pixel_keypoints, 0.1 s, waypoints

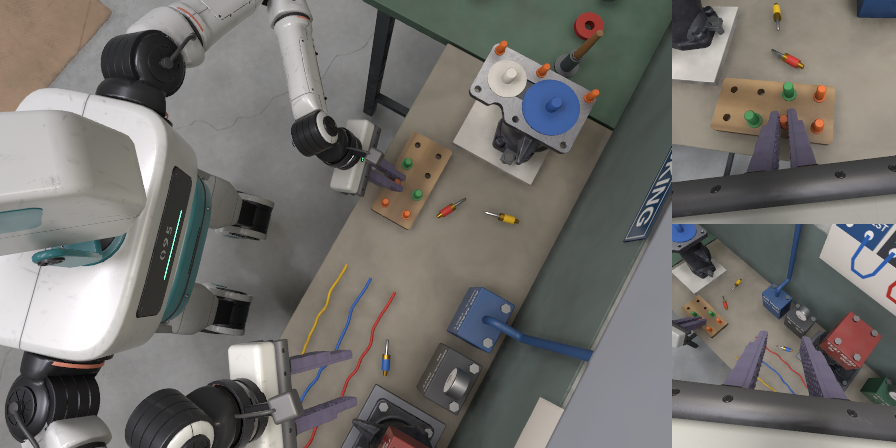R 7 195 709, 60 3 80, 10 99 -12, 46. L 120 -84 1114, 60 25 76, -26 96 -11, 12. Base. Camera 1135, 0 -12 -99

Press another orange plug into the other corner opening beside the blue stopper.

R440760501502689501508769501 L527402477561439480563424479 B500500500
